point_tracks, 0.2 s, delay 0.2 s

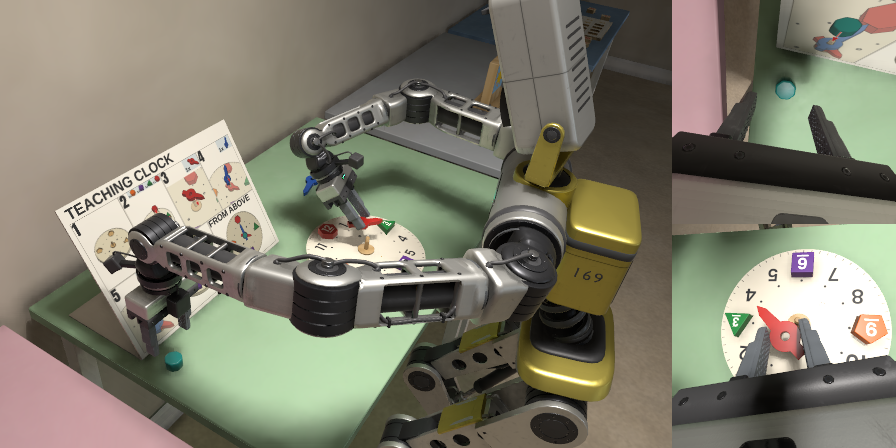R 56 -12 1294, 56 76 35, -27 56 -79, 35. L -284 188 990, -8 80 60, 53 -47 70, 62. Base. Camera 845, 8 -80 -60
0: (330.1, 175.0, 1.253)
1: (363.2, 210.7, 1.316)
2: (357.4, 224.3, 1.273)
10: (160.5, 281.4, 0.918)
11: (185.0, 319.4, 1.018)
12: (149.5, 348.9, 0.961)
base: (0.000, 0.000, 0.000)

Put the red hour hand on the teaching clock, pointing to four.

0: (336.4, 188.8, 1.226)
1: (367.9, 220.3, 1.302)
2: (367.9, 233.7, 1.262)
10: (160.7, 281.4, 0.918)
11: (185.2, 319.3, 1.019)
12: (149.6, 348.8, 0.961)
